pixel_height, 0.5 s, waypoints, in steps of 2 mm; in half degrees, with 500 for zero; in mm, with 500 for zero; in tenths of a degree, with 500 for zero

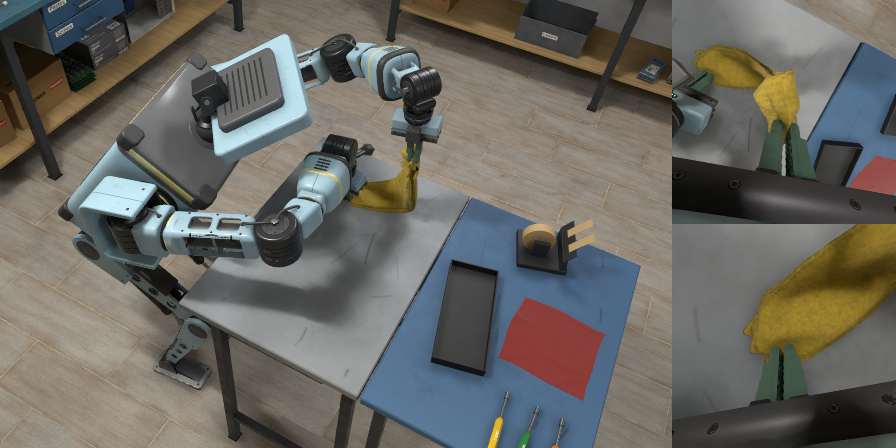R 106 1223 1185, 16 97 20, 80 -1 -60, 3. L 254 1033 1142, 8 100 -4, 94 -8 -33, 6. Base. Camera 2061, 5 75 66, 100 -6 0

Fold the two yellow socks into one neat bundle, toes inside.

R347195419500500500502 L409174483504501512498 B500500500
